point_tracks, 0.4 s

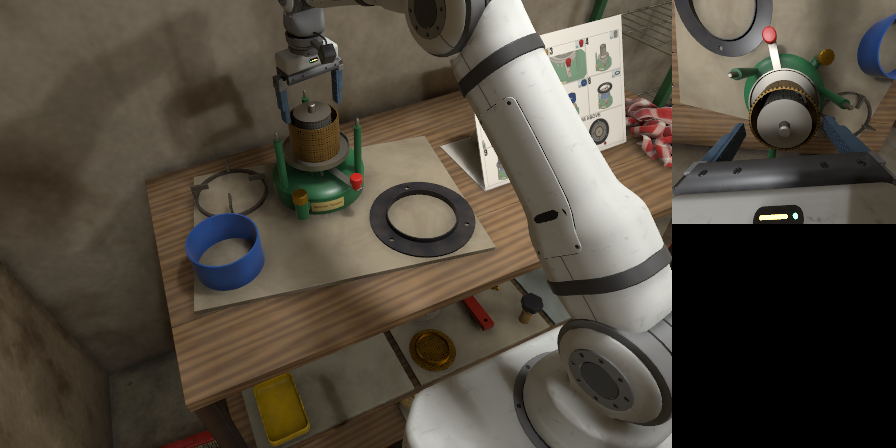R -49 -239 894, 5 69 73, -83 43 -35, 110. Base. Camera 697, -5 -69 -72
0: (305.2, 47.3, 0.807)
1: (337.6, 94.7, 0.916)
2: (282.8, 116.1, 0.871)
base: (0.000, 0.000, 0.000)

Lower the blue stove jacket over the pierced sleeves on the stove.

0: (293.9, 29.0, 0.762)
1: (320.3, 84.0, 0.866)
2: (280.8, 99.6, 0.833)
